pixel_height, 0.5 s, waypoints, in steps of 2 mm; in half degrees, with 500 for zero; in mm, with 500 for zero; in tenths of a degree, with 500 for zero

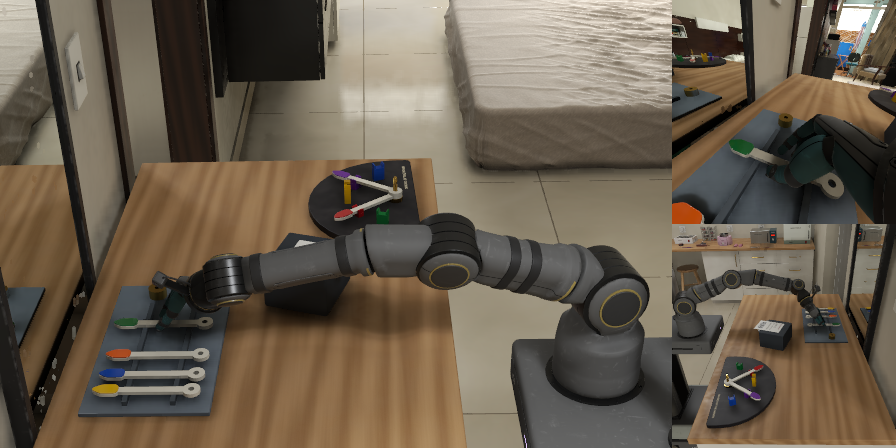R -303 983 1400, -61 79 1, 2 0 100, 10, tips 12 24 105, 12 56 105, 6 37 62. Base. Camera 1852, -2 50 86, 100 3 0

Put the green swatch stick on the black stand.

R162320432500500500492t500506500i500496500m500500500 B500500500
